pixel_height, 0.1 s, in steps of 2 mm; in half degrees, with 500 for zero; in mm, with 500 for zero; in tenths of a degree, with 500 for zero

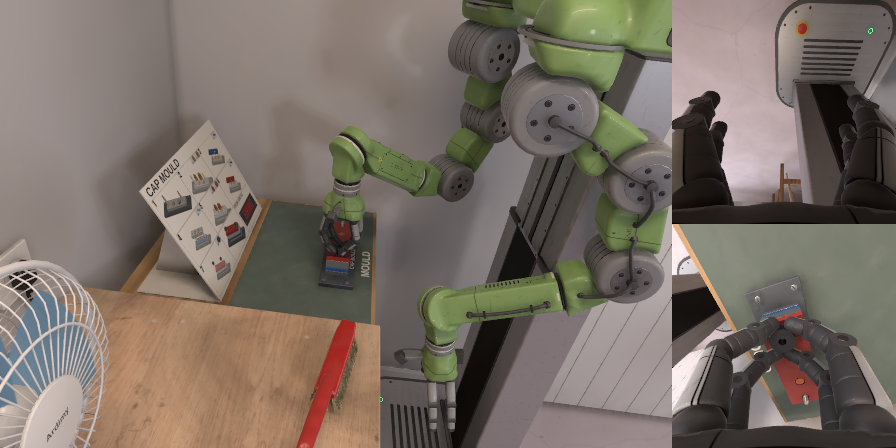R 69 628 909, 0 100 0, -94 0 35, 4, tips 19 -12 146, 18 8 146, -18 6 146, -18 -7 146. L 301 824 653, 17 99 -1, 5 0 100, 126, tips 18 74 147, 18 -74 147, -18 -74 147, -18 74 147. Base. Camera 1520, 5 53 85, 100 -10 0

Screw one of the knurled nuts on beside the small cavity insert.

R339245446500487500505t500496500i500506500m500508500r500493500 L436394348 B500500500
